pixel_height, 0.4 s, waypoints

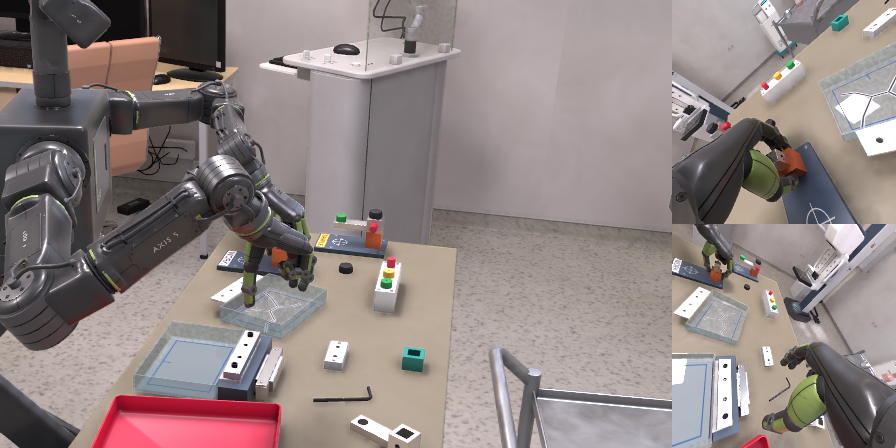R -62 581 1187, 0 100 2, 72 -1 69, 78, tips 15 0 124, 24 91 126, 6 94 125, -10 40 66, -21 39 60. L -73 718 1651, 0 100 -1, -98 1 18, 31, tips 14 -22 124, 23 -68 125, 6 -68 126, -10 -42 56, -22 -42 51. Base. Camera 759, 2 37 93, 100 -5 0

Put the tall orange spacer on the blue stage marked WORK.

R302311159500533500476t501520499i499489499m500487499r500500498l500500498 L282243057500500500524t500511500i500487500m500487500r500501505l500502504 B500500500
